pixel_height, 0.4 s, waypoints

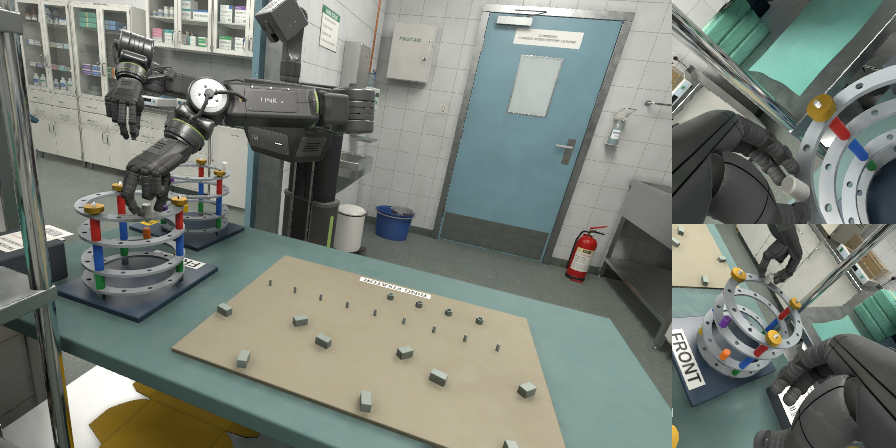R -439 141 860, 0 100 0, 19 0 -98, 30, tips 13 18 105, 20 61 105, 5 61 105, -8 34 55, -18 33 50. L -285 215 596, -5 100 -3, 51 5 86, 22, tips 12 -22 104, 20 -57 106, 5 -56 105, -9 -35 51, -18 -33 47. Base. Camera 400, 4 33 94, 99 -13 0

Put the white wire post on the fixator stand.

R132132259500500500501t500500500i500500500m500500500r500500499l500500500 L150200196500500500517t501510500i500490500m500490500r500501503l500500502 B500500500
